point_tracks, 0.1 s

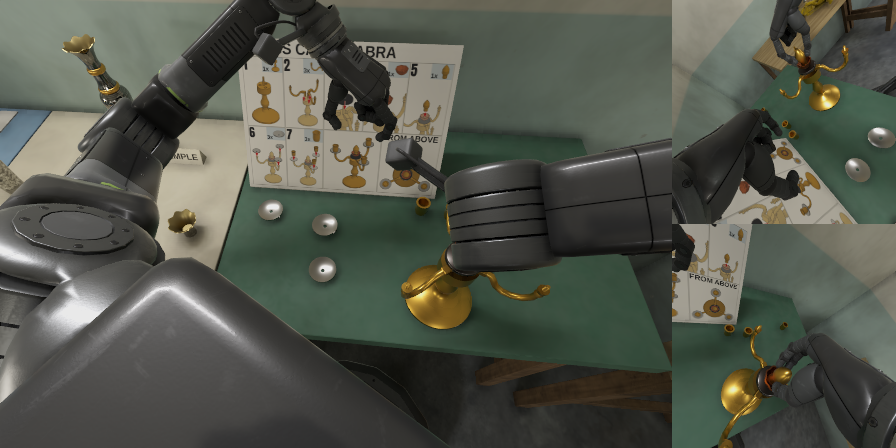R 185 26 445, 1 52 86, 73 -59 34, 22, tips 15 29 124, 24 65 125, 6 67 126, -10 43 56, -22 42 51. L 37 -152 547, 2 53 85, -92 -33 23, 40, tips 15 -9 116, 15 -84 117, 6 -44 74, -10 -40 66, -21 -39 59. Base. Head 35 57. Camera 610, -2 -52 -85
0: (512.4, 188.0, 0.342)
1: (463.2, 251.8, 0.438)
2: (481.6, 232.7, 0.452)
3: (0.015, 0.029, 0.124)
4: (0.024, 0.065, 0.125)
5: (0.006, 0.067, 0.126)
6: (-0.010, 0.043, 0.056)
7: (-0.022, 0.042, 0.051)
10: (360.5, 63.0, 0.445)
11: (340.7, 126.4, 0.554)
12: (374.5, 136.0, 0.540)
13: (0.015, -0.009, 0.116)
14: (0.015, -0.084, 0.117)
15: (0.006, -0.044, 0.074)
16: (-0.010, -0.040, 0.066)
17: (-0.021, -0.039, 0.059)
base: (0.000, 0.000, 0.000)
head: (0.616, 0.988)

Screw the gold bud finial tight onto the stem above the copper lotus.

0: (512.9, 188.9, 0.342)
1: (462.4, 252.6, 0.437)
2: (484.2, 234.1, 0.451)
3: (0.015, 0.027, 0.124)
4: (0.024, 0.068, 0.125)
5: (0.006, 0.067, 0.125)
6: (-0.011, 0.043, 0.056)
10: (361.5, 63.0, 0.444)
11: (341.4, 126.5, 0.553)
12: (375.3, 136.1, 0.539)
15: (0.006, -0.043, 0.074)
16: (-0.010, -0.040, 0.065)
17: (-0.021, -0.040, 0.059)
